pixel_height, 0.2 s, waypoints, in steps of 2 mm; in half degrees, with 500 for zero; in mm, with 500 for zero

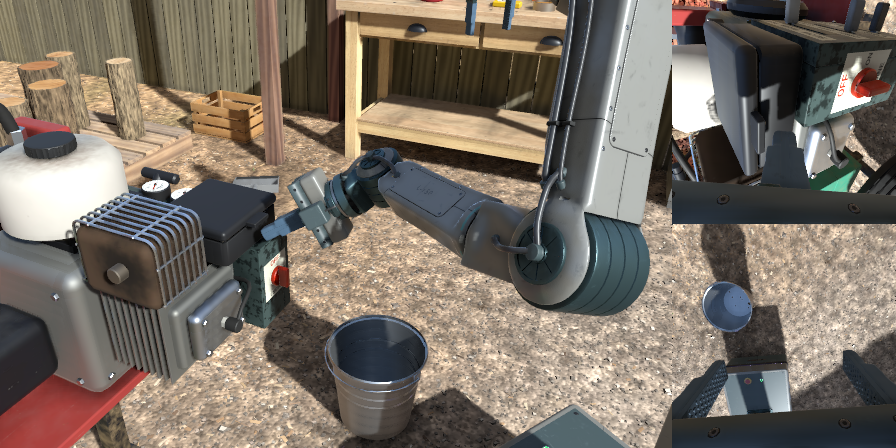R 368 297 1462, 0 100 0, 85 0 52, 110. L -106 478 804, -85 51 13, 48 85 -24, 0. Camera 1381, 0 50 87, 100 0 0

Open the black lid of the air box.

R488026542 L263216463499502496500
